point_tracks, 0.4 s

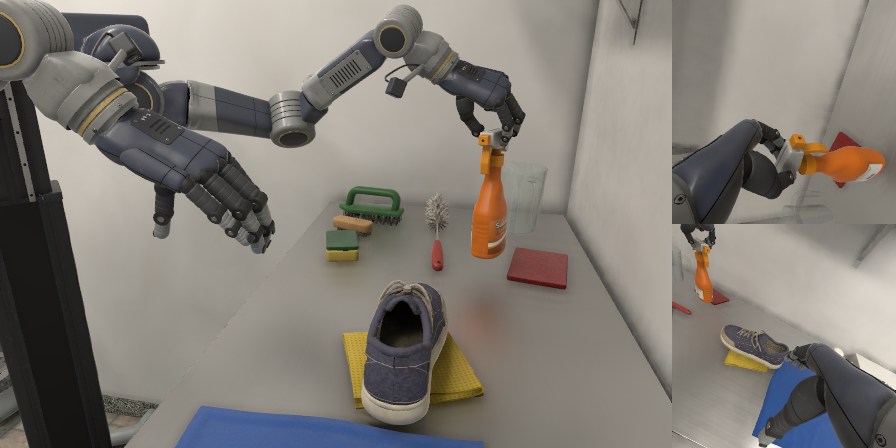R -130 5 523, 13 83 54, 97 0 -23, 96, tips 15 -13 123, 21 105 124, 4 106 126, -13 107 122, -28 104 102. L 267 -148 845, 42 67 61, -78 -8 62, 18, tips 16 -32 124, 23 -64 125, 5 -65 125, -10 -43 56, -22 -42 51. Camera 1307, -1 -94 -34
0: (176.7, 119.5, 0.458)
1: (161.7, 227.8, 0.536)
2: (263.3, 227.7, 0.509)
3: (0.015, -0.013, 0.123)
4: (0.021, 0.105, 0.124)
5: (0.004, 0.106, 0.126)
6: (-0.013, 0.107, 0.122)
7: (-0.028, 0.104, 0.102)
10: (475.5, 75.1, 0.772)
11: (482.4, 135.9, 0.857)
12: (504.1, 135.3, 0.833)
13: (0.016, -0.032, 0.124)
14: (0.023, -0.064, 0.125)
15: (0.005, -0.065, 0.125)
16: (-0.010, -0.043, 0.056)
17: (-0.022, -0.042, 0.051)

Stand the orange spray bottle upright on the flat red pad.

0: (175.8, 119.4, 0.458)
1: (161.0, 227.7, 0.536)
2: (262.6, 227.6, 0.509)
7: (-0.028, 0.105, 0.102)
10: (515.3, 73.6, 0.787)
11: (525.5, 133.6, 0.864)
12: (538.9, 133.2, 0.848)
13: (0.019, -0.069, 0.105)
14: (0.021, -0.044, 0.117)
15: (0.005, -0.047, 0.116)
